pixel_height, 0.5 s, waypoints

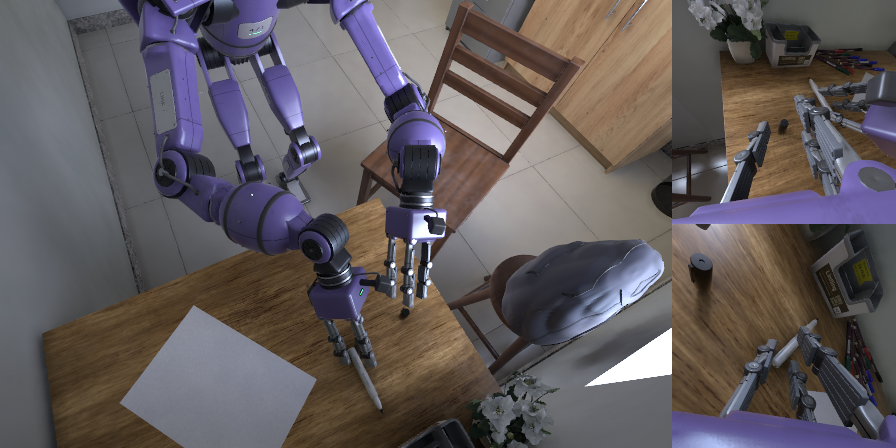R 88 746 131, 31 74 -60, -38 -48 -79, 28. L 189 696 236, 1 60 -80, -90 -34 -26, 43. Camera 776, 5 88 48, 100 -6 0

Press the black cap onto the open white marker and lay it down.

R357349026501500501482 L410289080
